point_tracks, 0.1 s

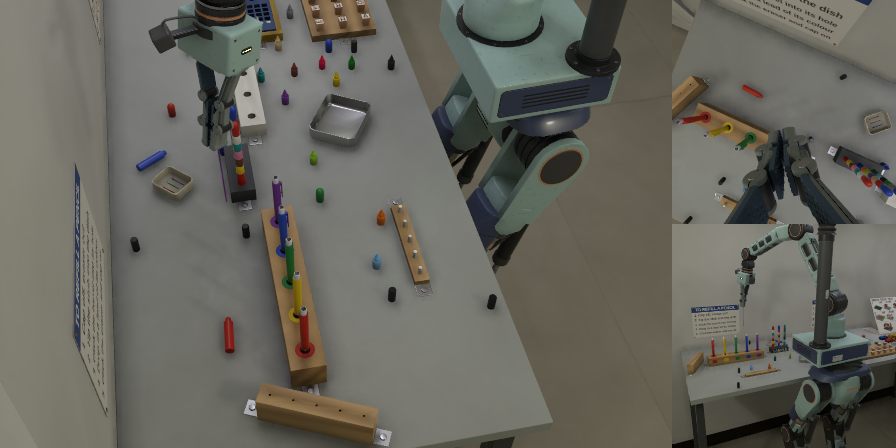R -168 -125 1193, -13 75 64, -77 -48 42, 2. Base. Camera 1921, 0 -65 -76
0: (217.3, 56.8, 1.116)
1: (219.6, 136.3, 1.188)
2: (208.4, 129.3, 1.197)
base: (0.000, 0.000, 0.000)

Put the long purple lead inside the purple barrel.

0: (217.1, 56.7, 1.116)
1: (218.9, 135.9, 1.189)
2: (208.7, 129.6, 1.197)
base: (-0.002, 0.001, 0.000)
